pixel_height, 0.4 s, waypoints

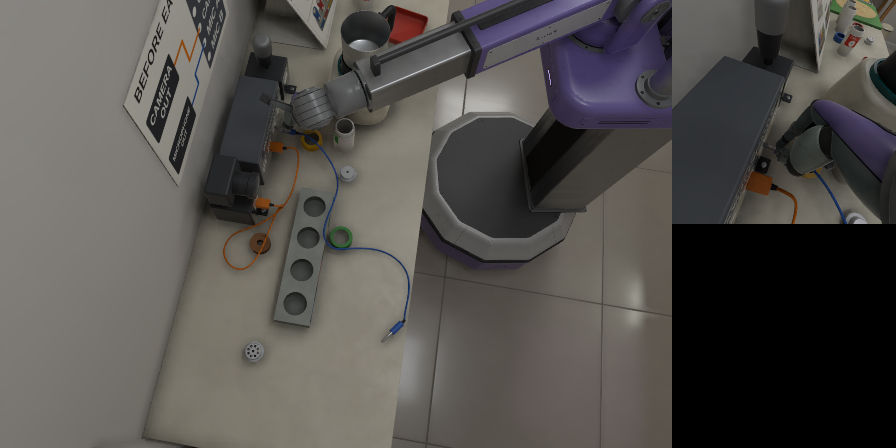R -97 1108 614, -41 90 -16, 25 28 93, 0, tips 12 43 120, 18 52 120, 7 33 73, -8 29 67, -17 31 59. Base. Camera 1169, 1 95 32, 100 -2 0

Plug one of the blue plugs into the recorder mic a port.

R282127057500500500500t504505499i501496499m500501508r499500505l500501507 B500500500
